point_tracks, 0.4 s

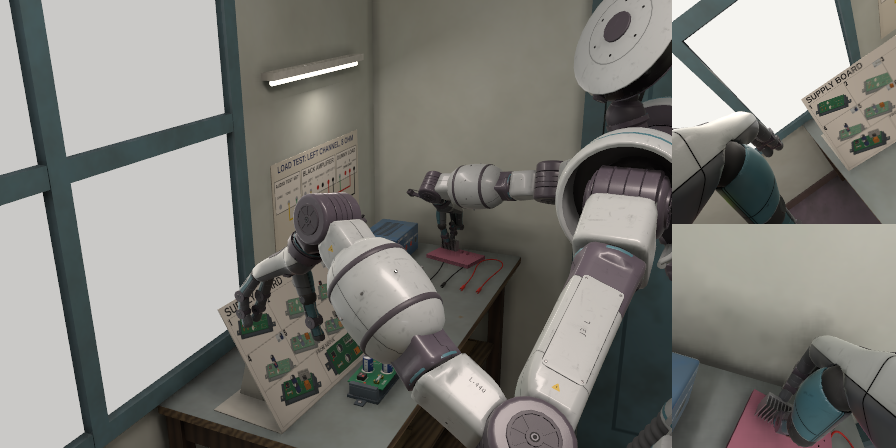R 403 48 2454, 7 94 35, 71 -29 64, 3, tips 20 41 152, 24 76 154, 9 54 89. L -93 178 1245, 3 95 32, 85 14 -51, 119, tips 21 14 152, 30 -130 154, 6 -130 154. Base. Camera 905, -3 -95 -32
0: (448.5, 204.4, 2.412)
1: (447.0, 237.5, 2.446)
2: (450.9, 235.5, 2.461)
3: (0.020, 0.041, 0.152)
4: (0.024, 0.076, 0.154)
5: (0.009, 0.054, 0.089)
10: (279.2, 259.9, 1.207)
11: (315.5, 330.7, 1.210)
12: (252.7, 314.0, 1.281)
13: (0.021, 0.014, 0.152)
14: (0.030, -0.130, 0.154)
15: (0.006, -0.130, 0.154)
base: (0.000, 0.000, 0.000)

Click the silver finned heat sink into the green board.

0: (446.5, 188.9, 2.360)
1: (445.3, 222.9, 2.394)
2: (447.8, 221.0, 2.409)
3: (0.024, 0.062, 0.146)
4: (0.027, 0.054, 0.146)
5: (0.009, 0.054, 0.083)
10: (279.2, 260.0, 1.206)
11: (315.5, 330.7, 1.209)
12: (252.7, 314.1, 1.280)
